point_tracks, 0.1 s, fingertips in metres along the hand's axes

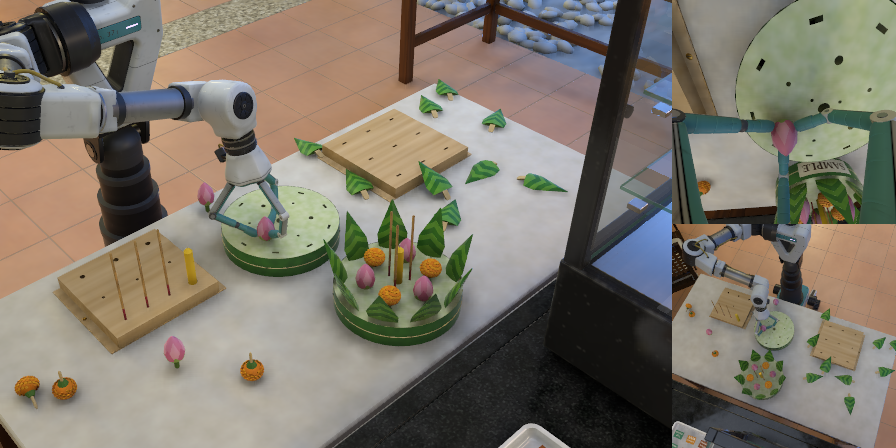R -128 35 1600, 20 84 51, 96 -27 7, 28, tips 0 -20 166, 18 11 167, -19 10 167. Base. Camera 1056, -1 -78 -62
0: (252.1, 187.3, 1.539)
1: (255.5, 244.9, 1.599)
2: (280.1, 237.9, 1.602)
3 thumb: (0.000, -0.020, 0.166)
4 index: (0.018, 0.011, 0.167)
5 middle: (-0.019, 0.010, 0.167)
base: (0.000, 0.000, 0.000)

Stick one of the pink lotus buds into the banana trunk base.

0: (252.2, 188.1, 1.540)
1: (255.7, 245.7, 1.599)
2: (280.2, 238.7, 1.603)
3 thumb: (0.000, -0.021, 0.166)
